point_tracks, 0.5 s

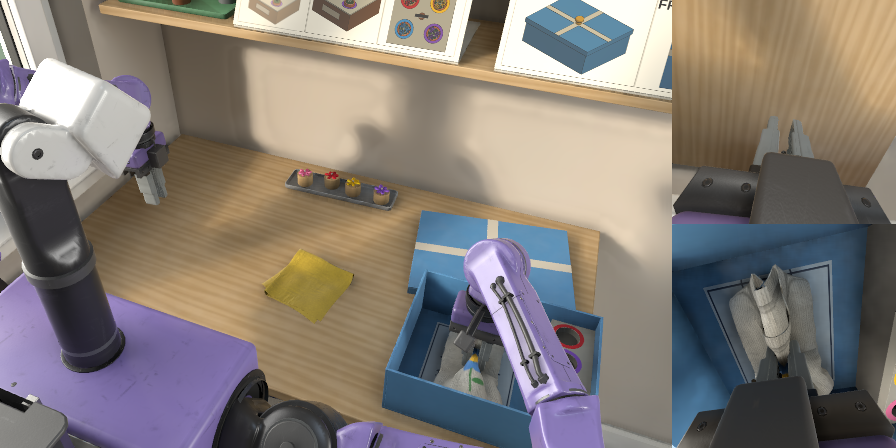R 228 220 986, 0 77 64, 93 24 -28, 14. L -362 -59 1205, 7 79 61, -37 59 -72, 16. Base. Camera 841, 1 -77 -64
0: (485.8, 307.4, 0.909)
1: (463.5, 353.8, 0.991)
2: (484.3, 360.1, 0.981)
10: (138.2, 141.7, 1.131)
11: (149.3, 198.7, 1.192)
12: (159.8, 188.7, 1.218)
base: (0.000, 0.000, 0.000)

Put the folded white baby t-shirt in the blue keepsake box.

0: (484.2, 313.6, 0.918)
1: (463.4, 359.5, 0.999)
2: (481.4, 365.1, 0.990)
10: (138.1, 141.8, 1.131)
11: (149.2, 198.8, 1.192)
12: (159.7, 188.7, 1.218)
